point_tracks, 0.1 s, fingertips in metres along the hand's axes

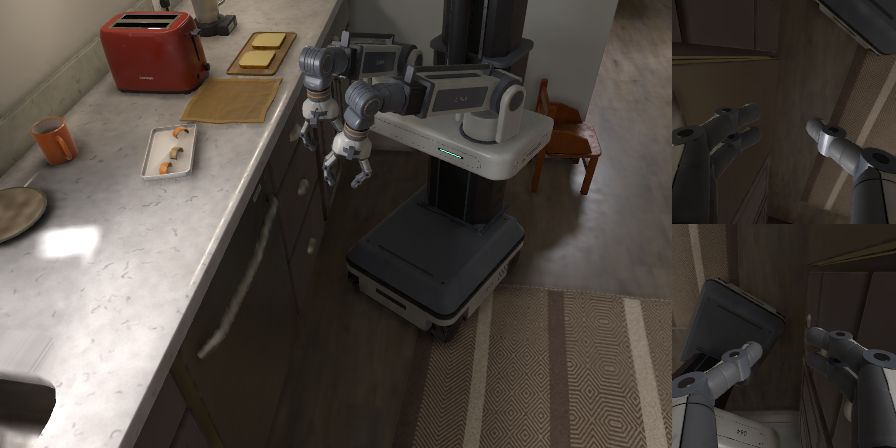R -33 -217 1471, 6 72 69, -99 -5 14, 39, tips 0 -28 145, 12 28 146, -12 28 146. L 20 -112 1382, -17 68 71, 97 23 2, 40, tips 0 29 146, 12 -28 146, -12 -28 147. Camera 1682, -7 -73 -68
0: (319.3, 105.1, 1.388)
1: (333.6, 143.8, 1.466)
2: (312.4, 143.1, 1.475)
3 thumb: (0.000, -0.028, 0.145)
4 index: (0.012, 0.028, 0.146)
5 middle: (-0.012, 0.028, 0.146)
10: (352.0, 142.2, 1.297)
11: (354.3, 181.9, 1.383)
12: (331.4, 176.5, 1.381)
13 thumb: (0.000, 0.029, 0.146)
14 index: (0.012, -0.028, 0.146)
15 middle: (-0.012, -0.028, 0.147)

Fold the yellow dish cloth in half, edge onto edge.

0: (318.4, 98.9, 1.376)
1: (332.9, 138.2, 1.455)
2: (311.3, 137.6, 1.463)
3 thumb: (0.000, -0.029, 0.145)
10: (351.7, 135.8, 1.285)
11: (354.0, 176.3, 1.370)
12: (330.9, 170.8, 1.369)
13 thumb: (0.000, 0.030, 0.146)
